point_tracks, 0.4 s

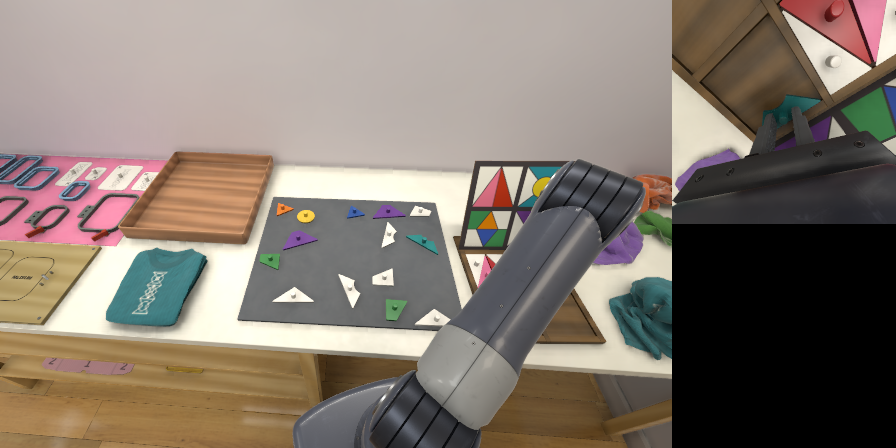R 538 84 831, 0 69 73, -94 -25 24, 25. Base. Camera 690, 0 -69 -73
0: (555.3, 223.8, 0.744)
1: (541.3, 256.1, 0.826)
2: (523.3, 251.6, 0.836)
base: (0.000, 0.000, 0.000)

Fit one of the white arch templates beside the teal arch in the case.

0: (557.3, 220.2, 0.733)
1: (542.9, 253.3, 0.815)
2: (524.7, 248.7, 0.826)
